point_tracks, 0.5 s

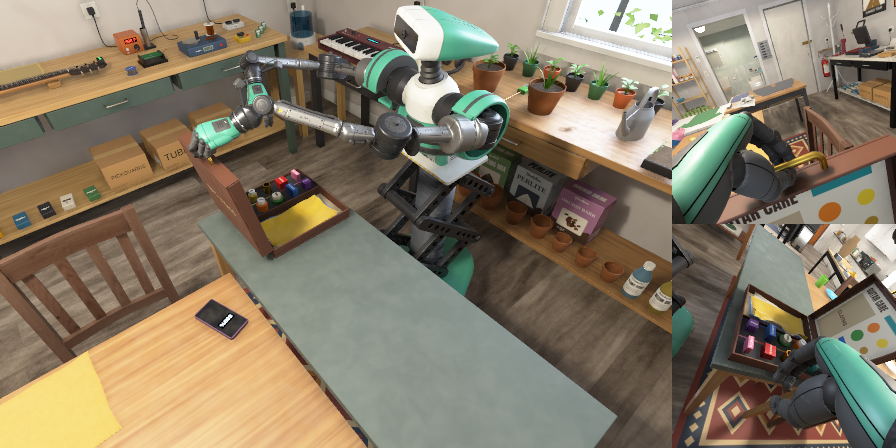R -253 -377 1505, 6 78 62, 32 57 -76, 14, tips 15 32 124, 23 61 126, 6 62 125, -10 40 66, -21 39 59. L -360 -190 1085, -50 54 67, 74 -13 66, 0, tips 15 -37 123, 23 -52 125, 6 -49 122, -10 -40 59, -21 -40 53. Base. Camera 1717, -4 -73 -68
0: (260.7, 88.9, 1.431)
1: (265.6, 119.2, 1.518)
2: (267.4, 122.8, 1.492)
3: (0.015, 0.032, 0.124)
4: (0.023, 0.061, 0.126)
5: (0.006, 0.062, 0.125)
6: (-0.010, 0.040, 0.066)
7: (-0.021, 0.039, 0.059)
10: (213.2, 119.8, 1.004)
11: (203.3, 151.8, 1.092)
12: (196.1, 151.9, 1.078)
13: (0.015, -0.037, 0.123)
14: (0.023, -0.052, 0.125)
15: (0.006, -0.049, 0.122)
16: (-0.010, -0.040, 0.059)
17: (-0.021, -0.040, 0.053)
base: (0.000, 0.000, 0.000)

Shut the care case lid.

0: (260.8, 89.0, 1.430)
1: (265.7, 119.3, 1.518)
2: (267.4, 122.8, 1.492)
4: (0.023, 0.062, 0.126)
5: (0.006, 0.062, 0.126)
10: (219.4, 115.9, 1.009)
11: (208.2, 148.3, 1.095)
12: (201.1, 148.2, 1.082)
13: (0.017, -0.051, 0.118)
14: (0.022, -0.045, 0.122)
15: (0.005, -0.046, 0.121)
16: (-0.010, -0.042, 0.056)
17: (-0.021, -0.041, 0.051)
